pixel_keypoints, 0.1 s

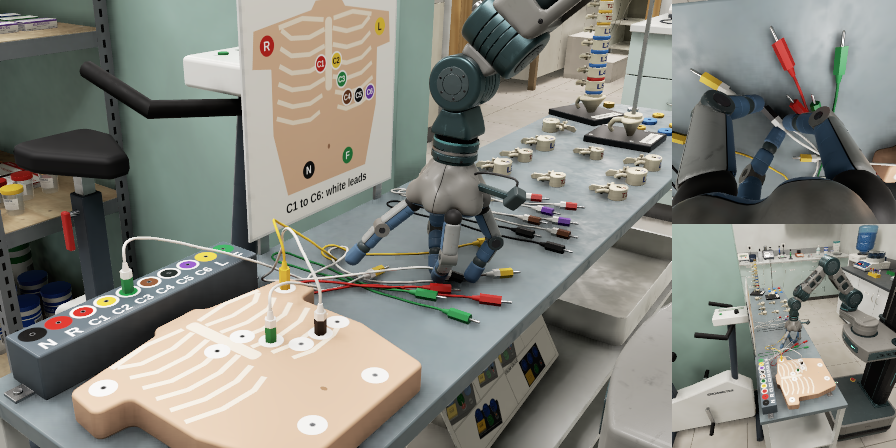R 141 62 985, -8 92 38, -100 -6 -6, 147, tips 0 -47 158, 11 0 155, 0 118 143, -10 0 155. Base. Camera 459, 0 -92 -39

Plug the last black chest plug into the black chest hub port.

R612445500660571500539560500t500500500i489500494m500500500r511500494 B500500500
